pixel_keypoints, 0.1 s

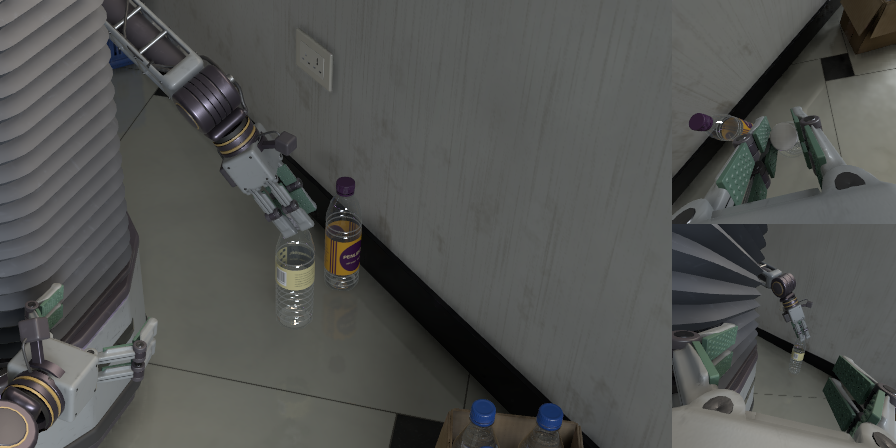R -276 111 1237, 31 -50 81, 94 32 -16, 112. L -62 -15 1569, 52 70 49, -7 61 -79, 30. Camera 1184, 3 -80 -60

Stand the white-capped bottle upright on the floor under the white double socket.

R217729500 L409373519452468523452443520
